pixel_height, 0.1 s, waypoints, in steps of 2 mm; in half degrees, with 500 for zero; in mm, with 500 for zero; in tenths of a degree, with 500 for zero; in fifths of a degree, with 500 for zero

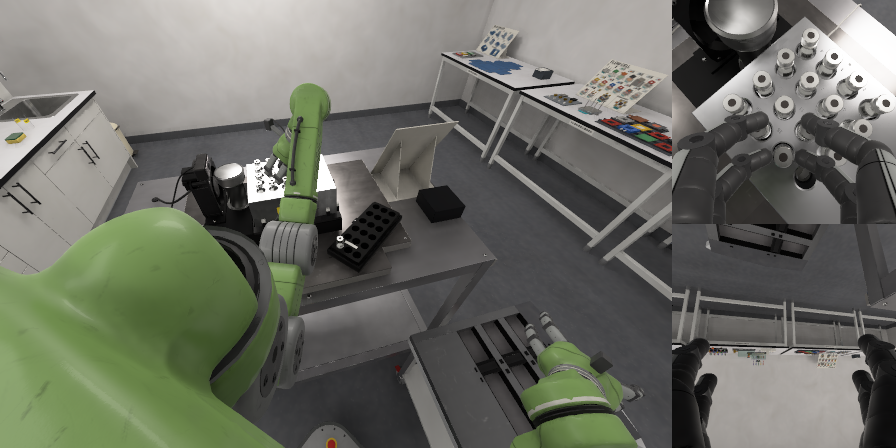R 439 506 153, 69 57 44, -53 0 85, 126, tips 18 -74 147, 18 74 147, -18 74 147, -18 -74 147. L -162 440 629, -43 87 25, 51 0 86, 27, tips 18 22 146, 18 -22 147, -18 -18 144, -18 18 144. Base. Head 42 46. Camera 1683, 0 72 69, 100 0 0

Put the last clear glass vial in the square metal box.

R577356589499500499500t500500500i500500500m500500500r500500500 L281167632500501500499t500500500i500500500m500497502r500503502 B500500500 E498500
